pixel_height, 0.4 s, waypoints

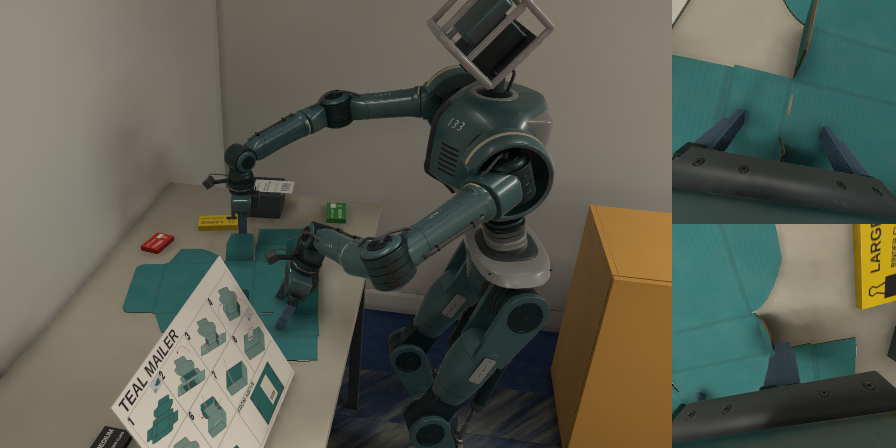R -214 918 1571, -1 100 1, -6 -1 100, 0. L -98 969 1310, -41 91 -2, -6 0 100, 104. Base. Camera 986, 1 49 87, 100 -3 0

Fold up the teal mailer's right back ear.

R240247049500500499501 L281313002500499499500 B500500500
